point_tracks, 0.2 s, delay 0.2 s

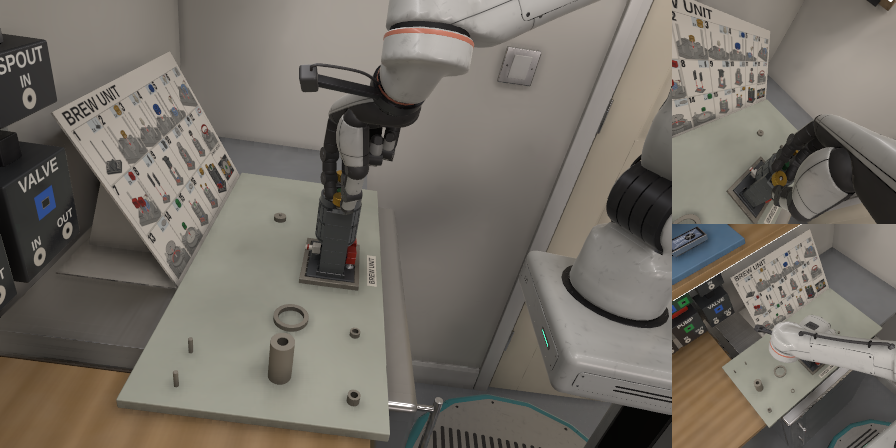R 10 -44 699, -13 83 54, -20 -55 81, 16, tips 18 47 176, 35 85 178, 5 85 177, -14 61 79, -31 59 72. Base. Camera 1342, 12 -85 -51
0: (354.1, 116.5, 0.634)
1: (344.6, 199.5, 0.684)
2: (339.4, 187.2, 0.714)
3: (0.018, 0.047, 0.176)
4: (0.035, 0.085, 0.178)
5: (0.005, 0.085, 0.177)
6: (-0.014, 0.061, 0.079)
7: (-0.031, 0.059, 0.072)
base: (0.000, 0.000, 0.000)

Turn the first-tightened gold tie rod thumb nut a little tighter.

0: (354.0, 116.2, 0.634)
1: (345.4, 201.3, 0.680)
2: (338.6, 185.2, 0.719)
3: (0.021, 0.041, 0.176)
4: (0.034, 0.090, 0.178)
5: (0.009, 0.091, 0.177)
6: (-0.014, 0.057, 0.091)
7: (-0.030, 0.056, 0.080)
